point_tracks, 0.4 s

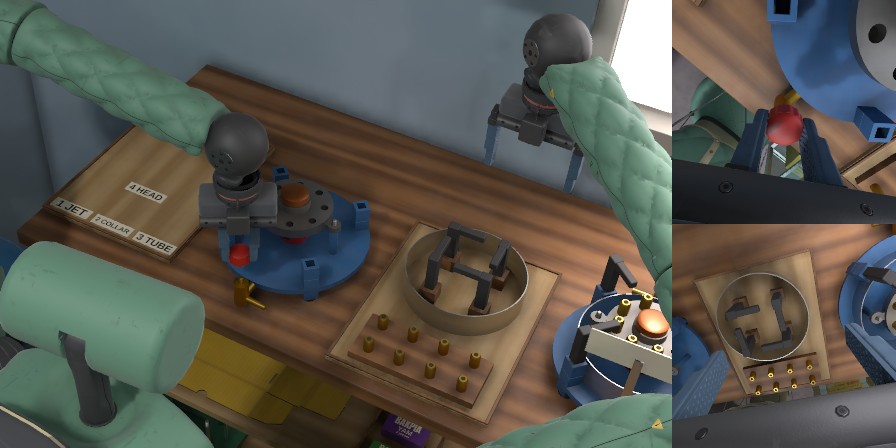R 279 -79 1456, -4 73 68, 88 35 -32, 110. L -146 42 1526, -5 72 69, 100 -1 8, 30. Camera 1188, 4 -73 -69
0: (544.0, 100.9, 1.374)
1: (486.7, 153.5, 1.477)
2: (571.6, 183.7, 1.436)
10: (236.9, 191.5, 1.443)
11: (255.3, 250.5, 1.527)
12: (221.8, 250.9, 1.524)

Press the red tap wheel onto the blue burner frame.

0: (543.3, 100.5, 1.375)
1: (486.3, 153.1, 1.478)
2: (571.1, 183.2, 1.436)
10: (238.5, 206.1, 1.446)
11: (246.9, 264.6, 1.529)
12: (233.6, 264.8, 1.527)
